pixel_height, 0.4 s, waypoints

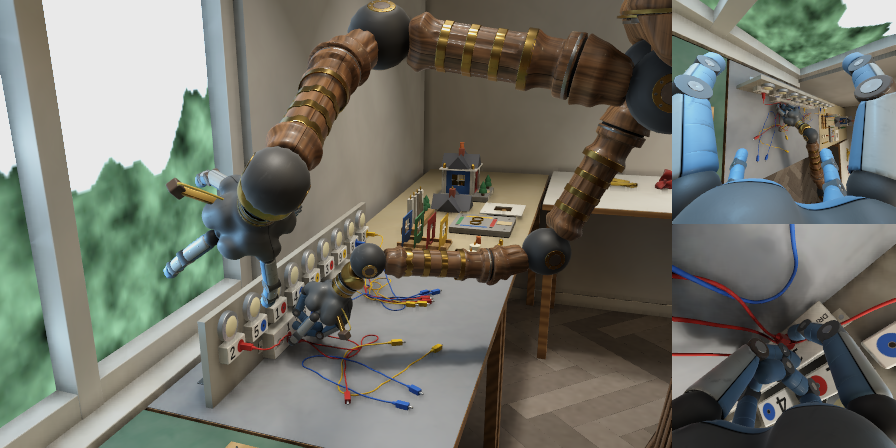R -115 707 1410, -62 75 23, -71 -66 25, 0, tips 0 18 153, 23 -2 178, 0 -23 110, -23 -3 179. L -170 309 955, -33 51 79, -47 -82 33, 195, tips 0 110 179, 110 0 179, 0 -110 179, -110 0 179. Base. Camera 747, -1 29 96, 100 3 0

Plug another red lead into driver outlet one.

R300337033499502499500t500505493i500500500m500497504r500500497 L234238439500500500500 B500500500
